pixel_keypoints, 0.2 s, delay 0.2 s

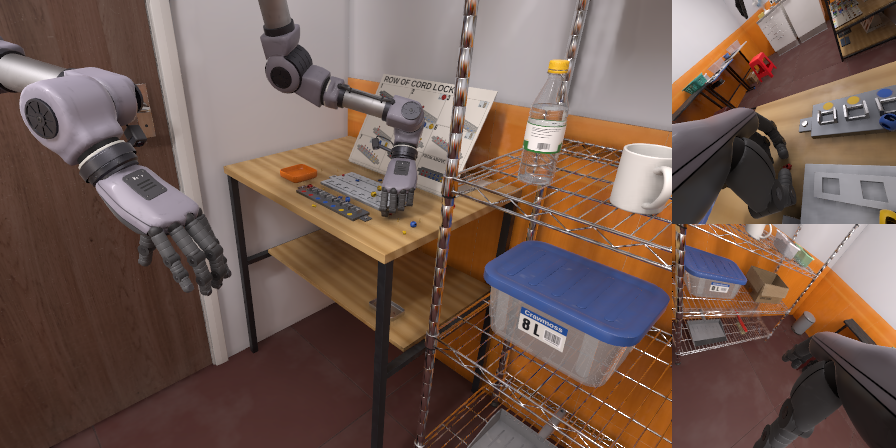R -202 55 565, 1 89 45, 94 15 -31, 96, tips 15 -12 123, 26 105 124, 5 106 125, -16 106 122, -40 102 103. L 135 -24 1077, 0 89 46, 30 -44 85, 4, tips 15 -33 109, 22 -60 110, 5 -43 74, -11 -40 66, -27 -38 59. Base. Camera 1273, -1 -89 -45

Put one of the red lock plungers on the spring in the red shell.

R328432500t500500500i500500500r500500500 L556419502554485499552489505t501498500i500502500m500500500r500500500l500500500 B500500500
